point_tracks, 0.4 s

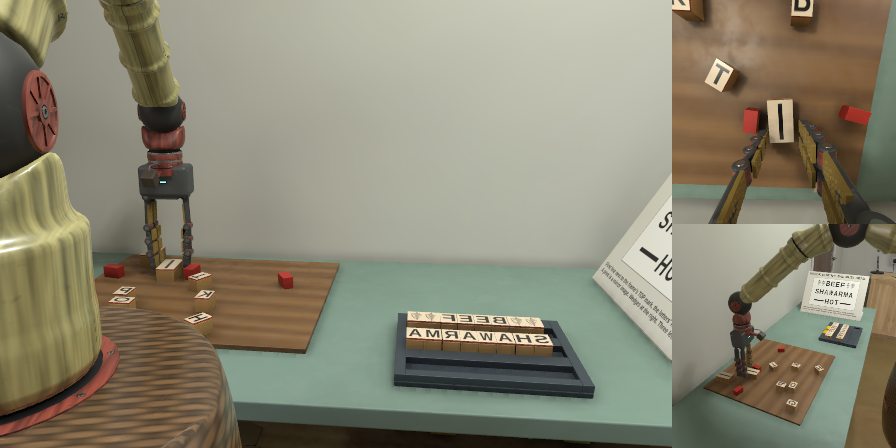R -319 62 1155, 0 97 24, -100 -1 4, 44. Base. Camera 386, 0 -97 -25
0: (166.5, 194.4, 1.127)
1: (186.8, 255.5, 1.154)
2: (154.1, 254.9, 1.157)
base: (0.000, 0.000, 0.000)

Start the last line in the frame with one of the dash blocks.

0: (166.7, 194.2, 1.127)
1: (181.8, 255.1, 1.155)
2: (159.4, 254.8, 1.157)
